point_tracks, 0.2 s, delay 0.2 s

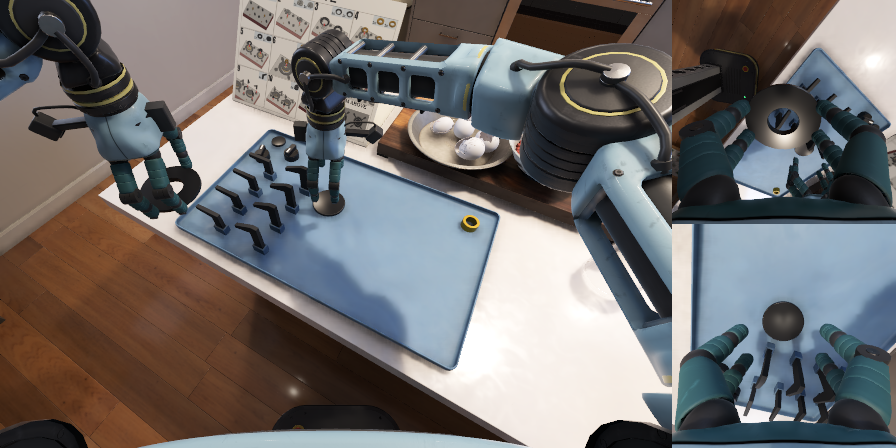R -16 -88 594, 0 57 82, -11 81 -57, 74, tips 19 -45 131, 19 45 131, -19 45 131, -19 -45 131. L -236 -56 436, 1 56 83, -18 -82 55, 67, tips 19 40 130, 19 -42 131, -19 -42 131, -19 40 131. Base. Head 0 55. Camera 524, 0 -57 -82
0: (325.2, 125.6, 0.496)
1: (329.6, 160.4, 0.621)
2: (323.7, 195.9, 0.568)
3: (0.019, -0.045, 0.131)
4: (0.019, 0.045, 0.131)
5: (-0.019, 0.045, 0.131)
6: (-0.019, -0.045, 0.131)
10: (117.3, 110.3, 0.336)
11: (171.6, 161.7, 0.460)
12: (164.2, 207.4, 0.412)
13: (0.019, 0.040, 0.130)
14: (0.019, -0.042, 0.131)
15: (-0.019, -0.042, 0.131)
16: (-0.019, 0.040, 0.131)
base: (0.000, 0.000, 0.000)
head: (0.001, 0.960)

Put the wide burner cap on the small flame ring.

0: (326.6, 153.7, 0.546)
1: (330.5, 180.4, 0.671)
2: (325.2, 214.8, 0.618)
10: (117.1, 110.1, 0.336)
11: (170.9, 165.2, 0.455)
12: (164.7, 203.0, 0.416)
13: (0.018, 0.009, 0.123)
14: (0.023, 0.005, 0.117)
15: (-0.015, 0.005, 0.116)
16: (-0.015, -0.006, 0.116)
